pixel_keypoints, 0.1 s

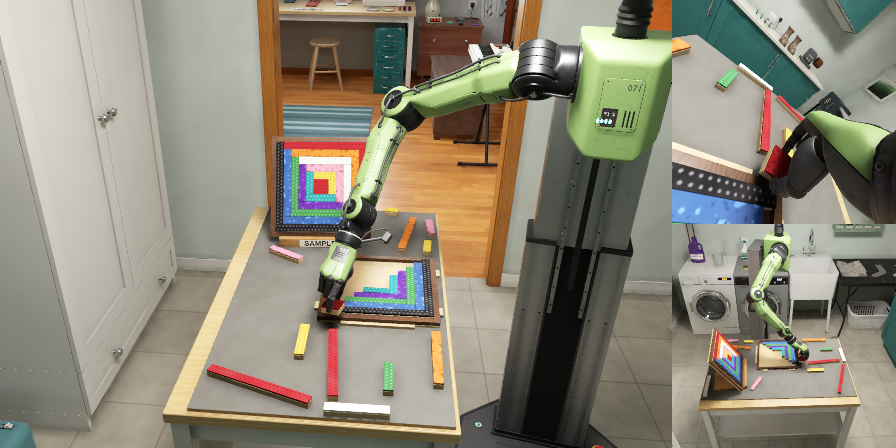R -7 186 1505, -20 89 41, -35 32 -88, 24, tips 15 20 124, 16 73 125, 6 45 63, -10 43 56. Base. Camera 946, 0 -88 -47

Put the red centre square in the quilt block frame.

R507548502498610497495618506t501518496i501484496m500500500r500500500 B460499520
